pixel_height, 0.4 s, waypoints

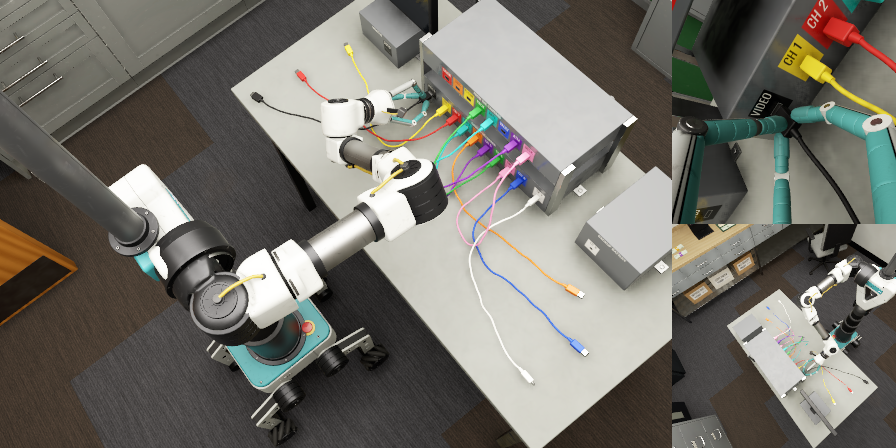R 7 1376 883, 65 58 48, -44 81 -38, 8, tips 0 -3 195, 14 6 198, -12 4 198. Base. Camera 1428, -14 92 37, 99 15 0

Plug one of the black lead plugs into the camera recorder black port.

R425095053500500500501t500504498i471492488m530493487 B500500500
